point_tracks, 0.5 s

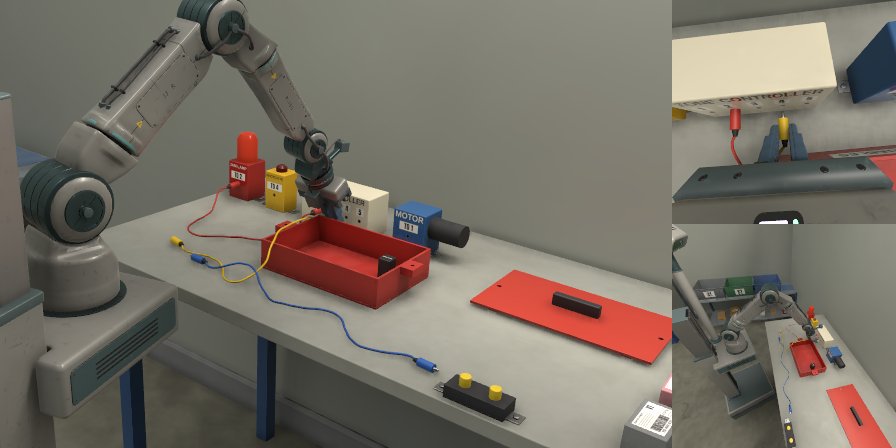R -3 -12 1757, 26 67 69, 79 26 -55, 13. Base. Camera 1470, 5 -93 -36
0: (318.8, 178.7, 1.674)
1: (327.8, 215.5, 1.766)
2: (339.7, 219.3, 1.748)
base: (0.000, 0.000, 0.000)

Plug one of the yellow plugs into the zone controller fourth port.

0: (319.4, 179.7, 1.675)
1: (330.8, 217.3, 1.763)
2: (337.9, 219.6, 1.752)
